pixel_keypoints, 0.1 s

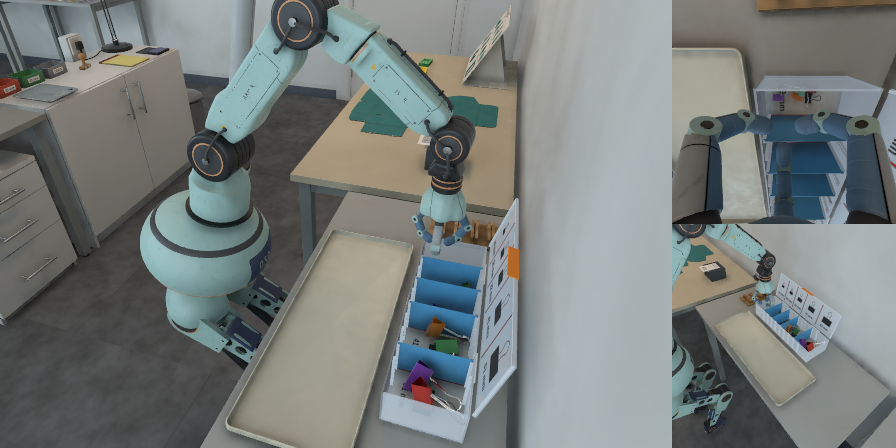R 219 48 1004, 1 81 59, 67 43 -61, 28, tips 0 -22 132, 20 11 132, -19 11 133. Base. Camera 714, 0 -81 -59

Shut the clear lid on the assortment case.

R606462496590524497610540493t500495501i505503500m495503500 B500500500
